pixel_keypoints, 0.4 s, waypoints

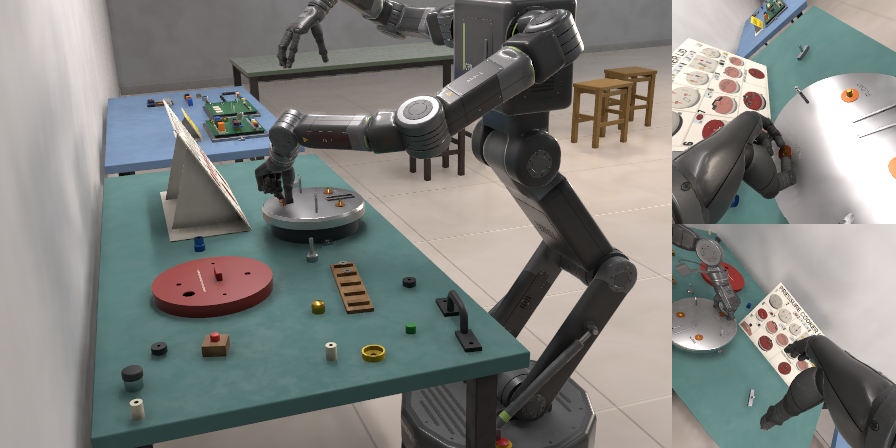R -77 -429 1941, 5 94 34, -81 23 -53, 96, tips 15 -12 123, 21 106 124, 4 106 125, -13 107 122, -28 104 102. L -125 -48 1736, 5 94 34, 46 28 -84, 8, tips 18 -30 107, 18 -62 108, 7 -44 65, -10 -42 58, -22 -41 52. Base. Camera 609, -5 -94 -34

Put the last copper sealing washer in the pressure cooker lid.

R467185500t500500500i500500500m500500500r500500500l500500500 L443398501448473503445470499t500498498i501504498m500500500r500500500l500500500 B500500500
